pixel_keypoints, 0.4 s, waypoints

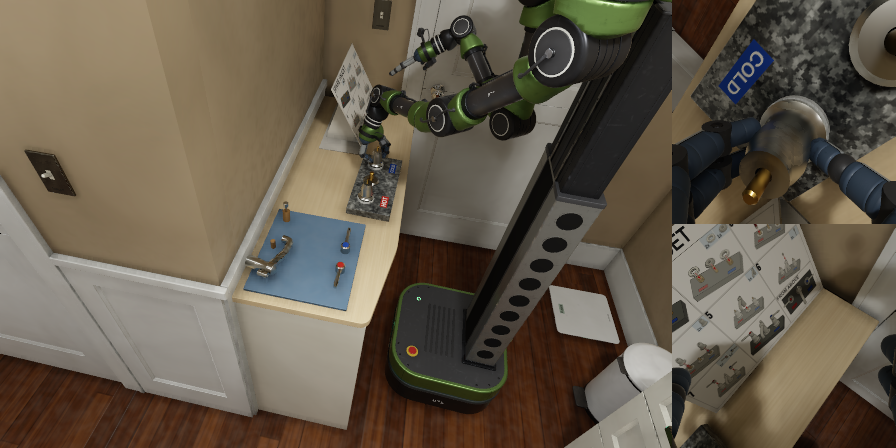R 268 -569 1514, -37 13 92, 85 -34 39, 126, tips 0 -75 146, 12 74 147, -12 74 147. L 148 -250 1531, 23 59 77, -88 47 -9, 32, tips 0 25 145, 12 -24 146, -12 -24 147. Base. Camera 988, 5 -70 -71

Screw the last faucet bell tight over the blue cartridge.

R591242500556273500587261500i500500500m500500500 L533352518535395510543397493t500486496i500509498m500511497 B500500500
